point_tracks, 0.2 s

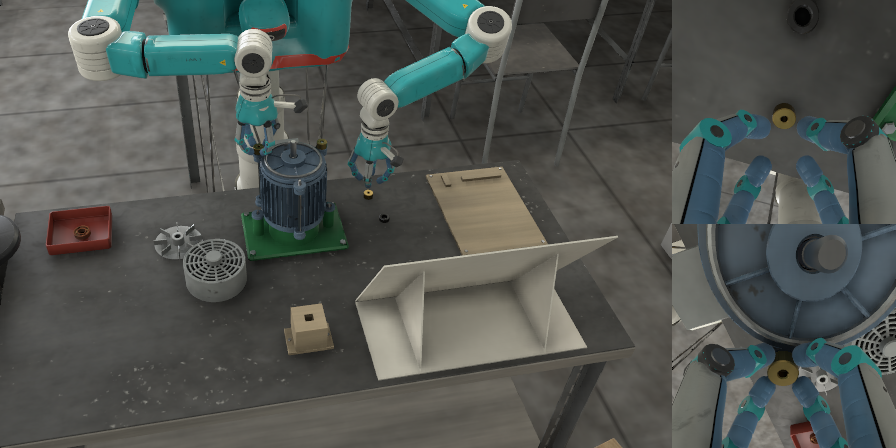R -159 -160 1469, -4 72 69, -77 42 -48, 23, tips 0 -18 124, 18 0 123, 0 18 123, -18 0 124. L 79 -108 1661, -4 72 69, -20 67 -72, 31, tips 0 22 123, 22 0 123, 0 -23 123, -22 0 123. Base. Camera 1118, 4 -73 -69
0: (254.9, 95.3, 1.386)
1: (265.8, 141.1, 1.479)
2: (248.5, 148.8, 1.458)
3: (0.000, -0.018, 0.124)
4: (0.018, 0.000, 0.123)
5: (0.000, 0.018, 0.123)
6: (-0.018, 0.000, 0.124)
10: (373.2, 134.2, 1.578)
11: (367.2, 183.2, 1.642)
12: (370.9, 169.4, 1.679)
13: (0.000, 0.022, 0.123)
14: (0.022, 0.000, 0.123)
15: (0.000, -0.023, 0.123)
16: (-0.022, 0.000, 0.123)
base: (0.000, 0.000, 0.000)

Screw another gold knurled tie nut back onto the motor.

0: (255.5, 94.7, 1.385)
1: (263.5, 137.7, 1.485)
2: (251.7, 151.2, 1.450)
3: (0.000, -0.022, 0.124)
4: (0.021, 0.000, 0.123)
5: (0.000, 0.021, 0.123)
6: (-0.022, 0.000, 0.124)
10: (373.2, 134.2, 1.578)
11: (367.2, 183.1, 1.642)
12: (370.9, 169.4, 1.679)
15: (0.000, -0.023, 0.124)
16: (-0.023, 0.000, 0.123)
